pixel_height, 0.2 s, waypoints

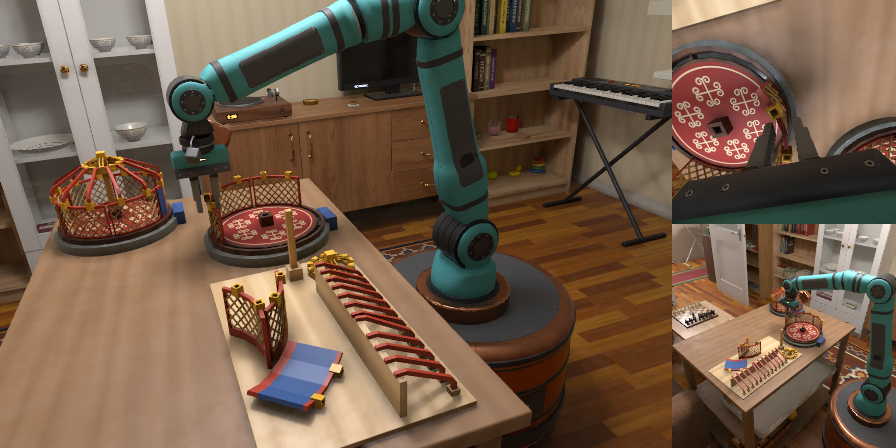R -294 384 1003, 0 100 0, -93 0 -36, 26. Base. Camera 489, -2 40 91, 100 6 0

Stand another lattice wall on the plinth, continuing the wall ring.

R206196122 B500500500
